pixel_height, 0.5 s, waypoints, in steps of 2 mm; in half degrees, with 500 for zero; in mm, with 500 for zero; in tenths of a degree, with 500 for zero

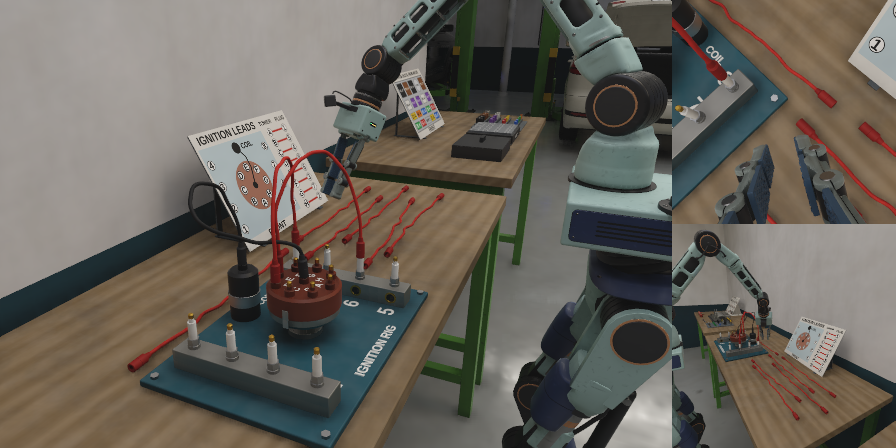R -6 336 1106, -37 89 -26, -57 0 82, 24. Base. Camera 1328, 0 36 93, 100 0 0

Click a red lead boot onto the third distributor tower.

R352188487511576462500 B500500500
